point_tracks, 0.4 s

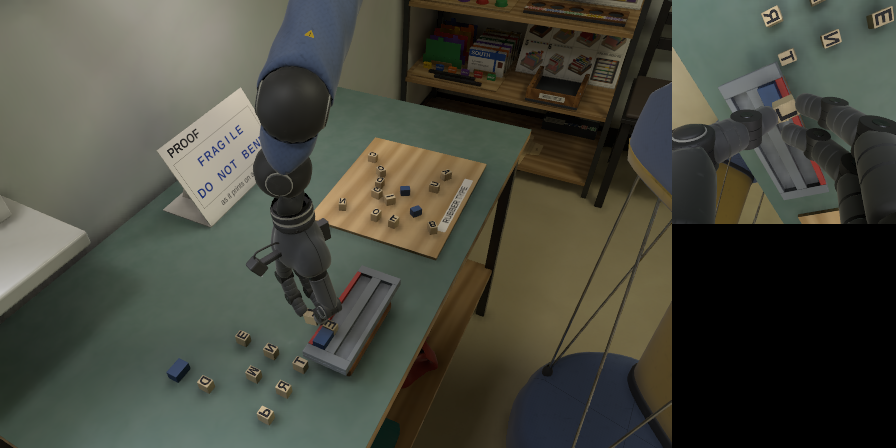R -34 134 872, 13 78 61, -57 -45 69, 9, tips 0 -17 175, 15 19 178, -15 9 175. Camera 797, -4 -75 -66
0: (300.7, 250.7, 0.799)
1: (318.5, 311.7, 0.862)
2: (308.8, 301.9, 0.882)
3: (0.000, -0.017, 0.175)
4: (0.015, 0.019, 0.178)
5: (-0.015, 0.009, 0.175)

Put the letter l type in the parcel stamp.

0: (323.9, 243.3, 0.826)
1: (340.2, 301.4, 0.892)
2: (333.4, 295.0, 0.906)
3: (0.000, -0.010, 0.172)
4: (0.015, 0.007, 0.174)
